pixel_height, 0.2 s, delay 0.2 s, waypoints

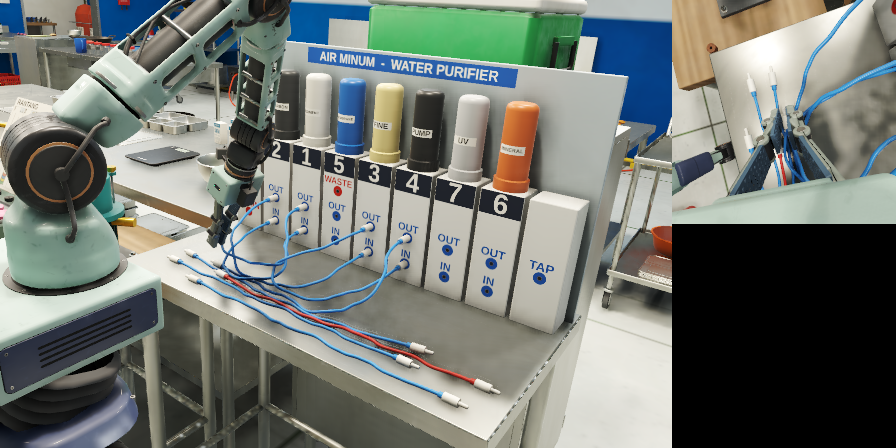R -236 491 1166, -32 91 27, 64 -1 77, 10. Base. Camera 563, 2 36 93, 100 -5 0

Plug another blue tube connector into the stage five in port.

R212240050500498500496 B500500500
